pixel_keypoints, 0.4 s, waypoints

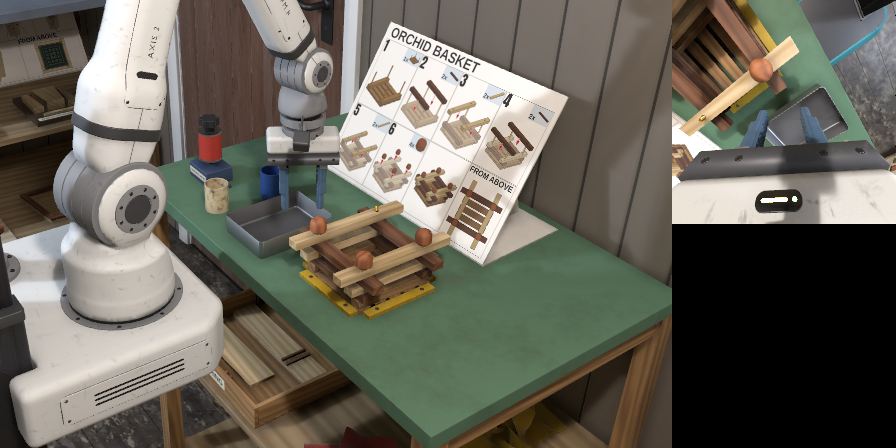R -54 -38 1447, -3 87 50, -100 2 -9, 44. Base. Camera 828, 3 -85 -53

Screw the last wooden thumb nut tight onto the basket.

R426302595445396592415405581 B500500500
